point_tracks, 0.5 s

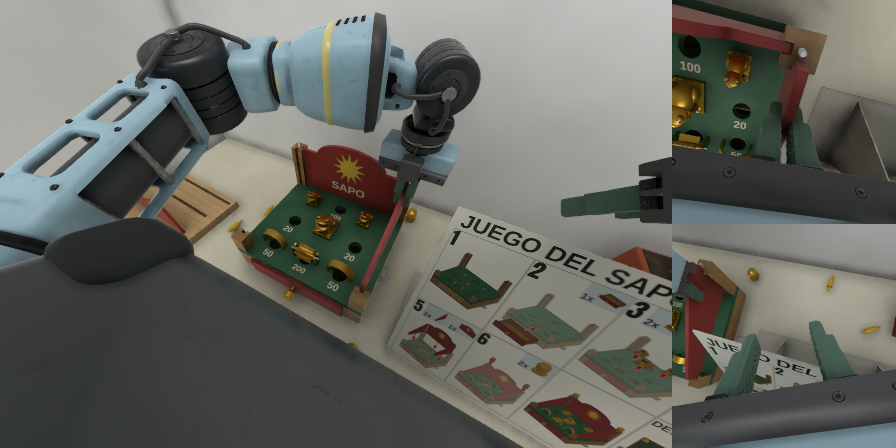R 294 -18 246, 3 5 100, 100 4 -3, 49. L 131 -50 441, -1 62 78, 88 37 -29, 7. Base. Camera 508, 0 -62 -78
0: (849.1, 180.1, 0.127)
1: (570.0, 205.6, 0.248)
2: (635.5, 207.9, 0.245)
10: (419.9, 142.5, 0.347)
11: (408.1, 199.8, 0.437)
12: (394.9, 195.2, 0.445)
base: (0.000, 0.000, 0.000)

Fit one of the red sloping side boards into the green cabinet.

0: (849.1, 180.2, 0.127)
1: (570.0, 205.7, 0.248)
2: (635.5, 207.9, 0.245)
10: (416.0, 154.4, 0.363)
11: (403.7, 206.7, 0.455)
12: (394.2, 203.2, 0.460)
